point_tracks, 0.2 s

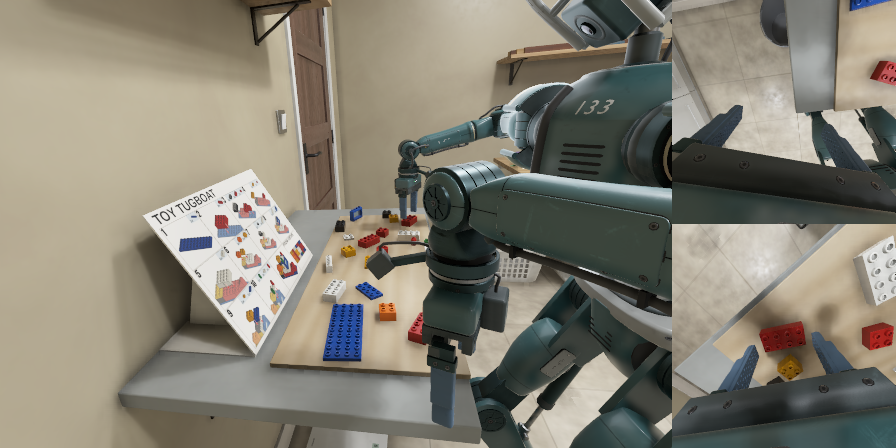R 249 -43 1146, 7 95 32, -57 30 -76, 75. L 138 171 384, 8 95 32, 51 -31 80, 110. Base. Camera 401, -7 -94 -32
0: (407.7, 175.8, 1.108)
1: (413.1, 206.9, 1.183)
2: (401.9, 214.4, 1.110)
10: (459.4, 278.3, 0.346)
11: (466.7, 338.6, 0.436)
12: (440.7, 415.5, 0.332)
base: (0.000, 0.000, 0.000)

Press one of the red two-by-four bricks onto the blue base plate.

0: (407.9, 175.9, 1.108)
1: (413.3, 206.9, 1.182)
2: (402.1, 214.5, 1.110)
